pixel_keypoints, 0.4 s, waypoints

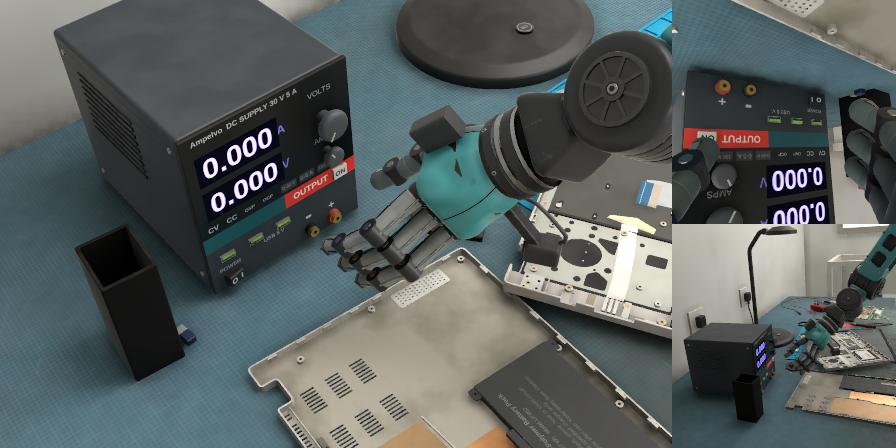R 26 -4 698, -70 31 64, -28 70 -65, 74, tips 0 -46 122, 19 43 123, 0 43 123, -19 43 123. Camera 1325, -8 -70 -71

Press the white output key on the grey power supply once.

R734368426601400435574529433t500501500i500500500m500500500r500500500
